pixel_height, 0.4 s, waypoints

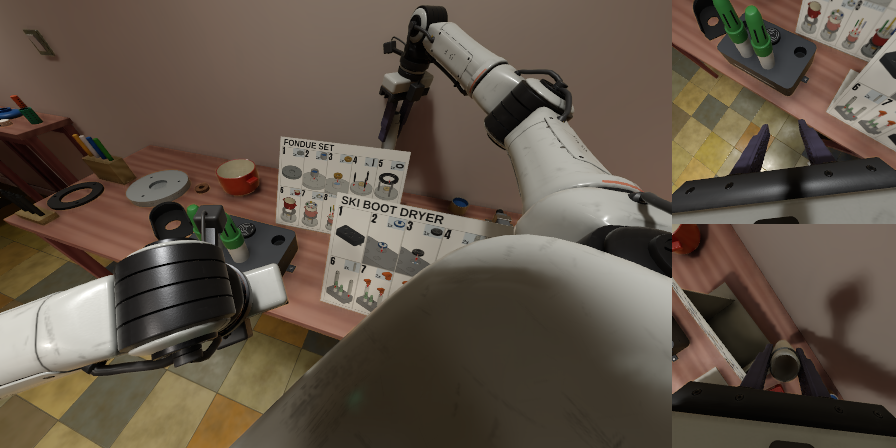R 162 294 677, -11 98 18, 86 1 51, 42. L -147 376 176, -16 91 39, 93 0 37, 54. Base. Head -42 45. Camera 548, 0 71 71, 100 0 0

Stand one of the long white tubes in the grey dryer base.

R385084393500495499485 L250305172 B500500500 E500500
